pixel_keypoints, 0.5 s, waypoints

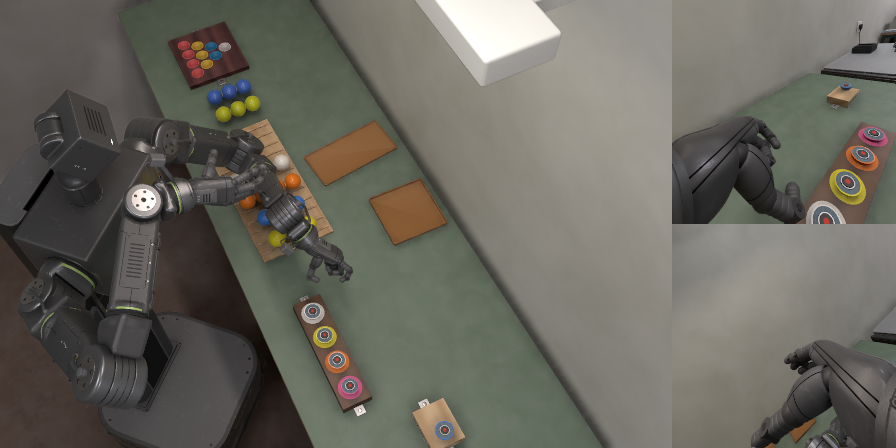R -183 -115 1423, 36 -62 70, 93 33 -19, 81, tips 13 -10 103, 18 89 104, 3 90 105, -11 90 102, -24 88 86. L -15 138 1793, 2 88 48, -100 1 3, 30, tips 12 -10 91, 13 -69 91, 5 -37 62, -8 -34 55, -18 -32 50. Base. Camera 1729, -3 -52 -85

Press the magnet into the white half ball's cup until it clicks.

done
